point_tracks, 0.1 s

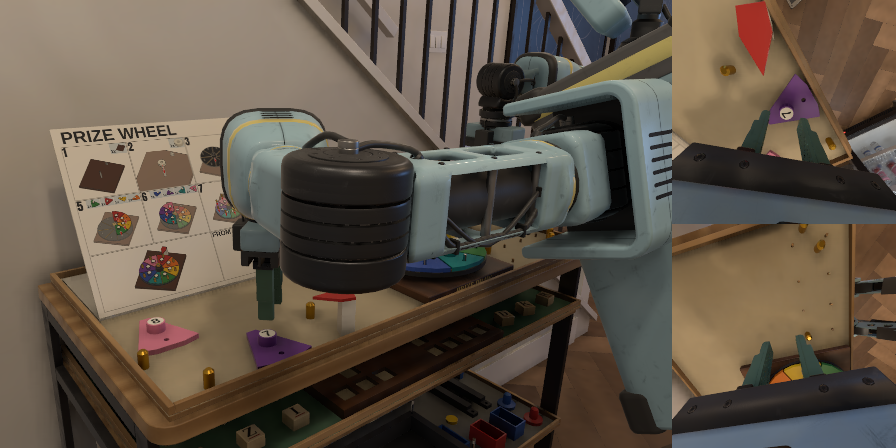R 321 -86 1188, -2 95 30, 63 25 -73, 33. L -89 106 766, -2 95 30, -11 30 -95, 39. Base. Camera 408, 2 -95 -30
0: (494.5, 124.5, 1.152)
1: (478.0, 179.8, 1.207)
2: (499.1, 184.6, 1.168)
10: (267.9, 216.6, 0.729)
11: (264.5, 311.4, 0.738)
12: (274.1, 292.5, 0.794)
base: (0.000, 0.000, 0.000)

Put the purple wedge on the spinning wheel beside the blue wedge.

0: (494.4, 124.6, 1.152)
1: (477.9, 179.8, 1.208)
2: (499.1, 184.7, 1.169)
10: (264.4, 225.6, 0.728)
11: (260.8, 320.4, 0.736)
12: (270.3, 300.9, 0.793)
